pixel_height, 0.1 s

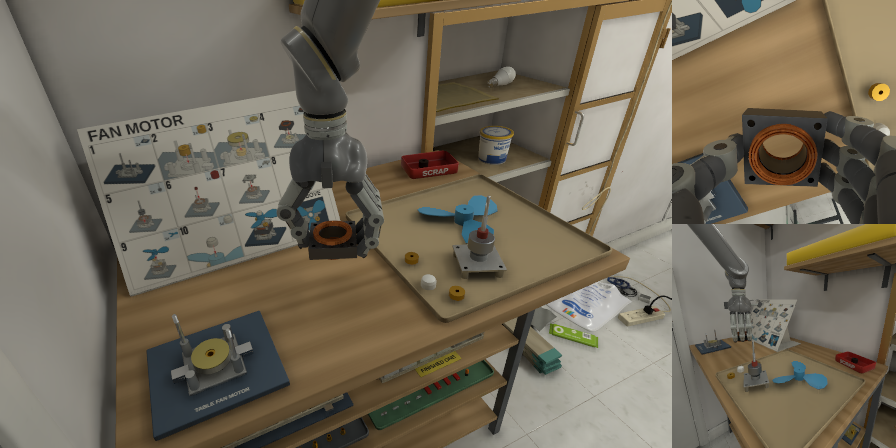R -25 380 550, 0 100 0, 100 0 -1, 70, tips 0 -48 175, 30 45 178, 0 45 178, -30 45 178. Base. Camera 488, -3 55 84, 100 5 0

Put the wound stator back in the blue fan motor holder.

R309240122500490500485t500530494i500482497m500483498r500484498 B500500500
